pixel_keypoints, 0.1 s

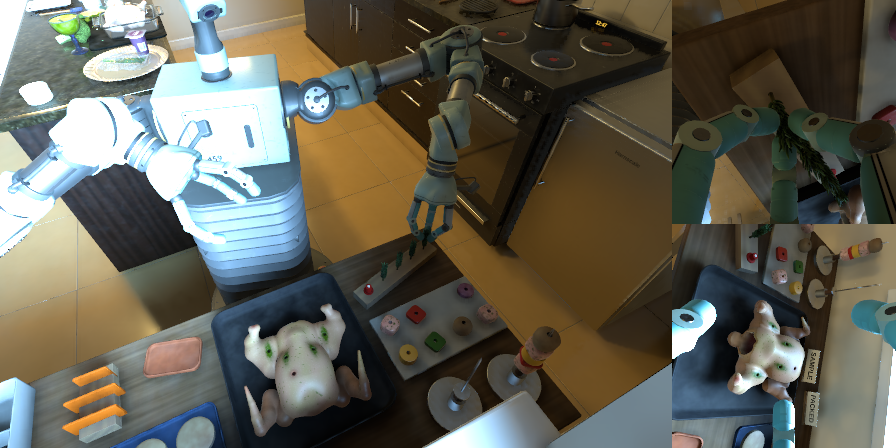R -171 -27 655, 79 52 32, 15 34 -93, 100, tips 0 -58 147, 50 29 147, -50 29 147. L 208 23 874, -8 88 48, 67 40 -63, 9, tips 0 12 146, 11 -6 146, -11 -6 146. Base. Camera 739, -4 -68 -74

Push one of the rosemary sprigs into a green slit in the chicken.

R336416500403460503397493496t500499500i500500500m500500500 L600435488593510491586506485t500493496i490505494m510506494 B500500500
